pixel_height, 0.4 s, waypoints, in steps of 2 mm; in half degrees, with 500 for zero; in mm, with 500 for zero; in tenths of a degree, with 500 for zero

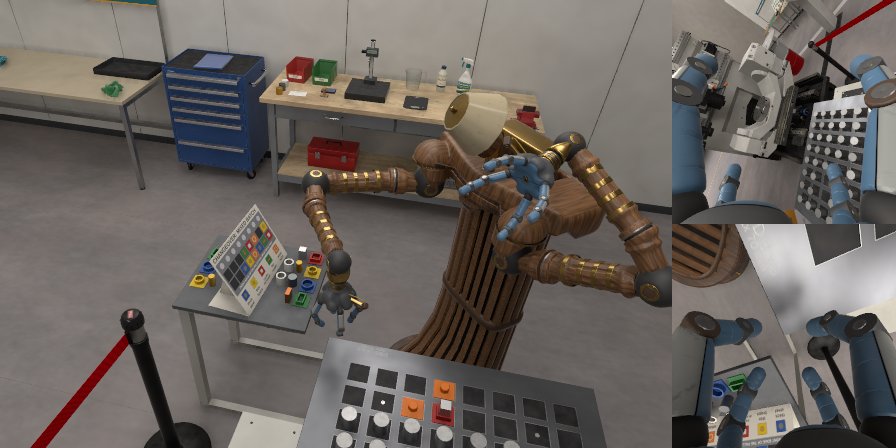R 45 1339 1183, 0 100 1, -98 0 -19, 80, tips 0 -50 179, 50 0 179, 0 50 179, -50 0 178. L 427 691 1012, -78 28 -56, -52 22 83, 195, tips 0 110 179, 110 0 179, 0 -110 179, -110 0 179. Base. Camera 2346, 2 61 79, 100 -3 0

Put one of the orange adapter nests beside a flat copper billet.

R364344507499481500501t500500500i500500500m500500500r500500500 L495201828500500500500 B500500500
